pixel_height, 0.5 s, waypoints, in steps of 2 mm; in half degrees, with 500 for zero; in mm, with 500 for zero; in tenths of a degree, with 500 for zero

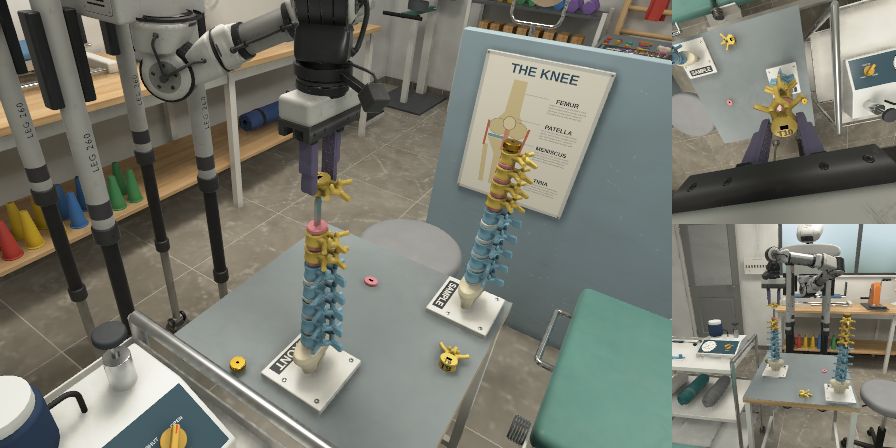R -6 292 544, 0 100 -1, -56 -1 -83, 34. Base. Camera 1407, 3 56 83, 100 -5 0

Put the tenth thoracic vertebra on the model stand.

R318209532500500500493
